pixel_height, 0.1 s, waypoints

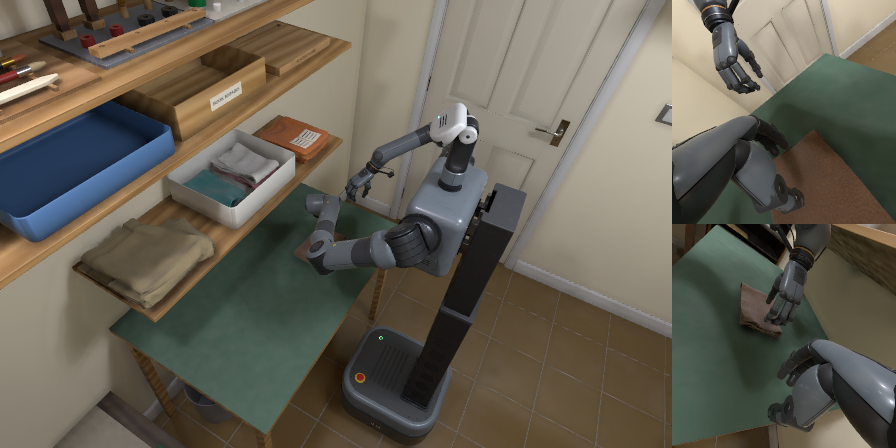R 187 1269 1445, 0 100 1, -90 0 -44, 36, tips 17 21 124, 26 73 125, 6 73 124, -15 73 121. L 49 1298 1253, -5 99 -11, -48 -12 -87, 61, tips 17 -8 124, 27 -85 125, 6 -86 125, -16 -86 121. Base. Camera 1365, 5 71 70, 100 -7 0

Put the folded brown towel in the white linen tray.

R358196096500500500501t500500500i500500500m500501501r500500500 L329229046500501500499t500500500i500500500m500500500r500500500 B500500501
